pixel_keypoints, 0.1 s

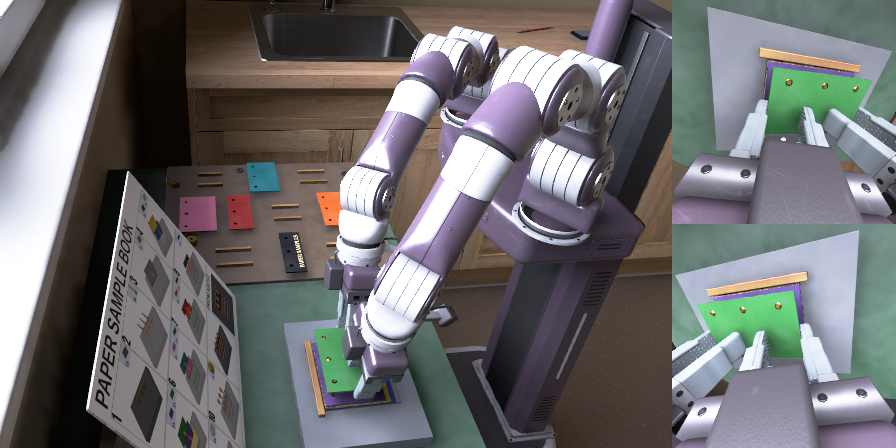R 21 163 941, -10 93 36, -20 -37 91, 38. L 37 215 874, -20 64 74, -16 -77 62, 38. Base. Camera 1555, 8 -81 -59

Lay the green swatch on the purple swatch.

R521559504516680505509651501 L546667509521702507528755511 B500500500
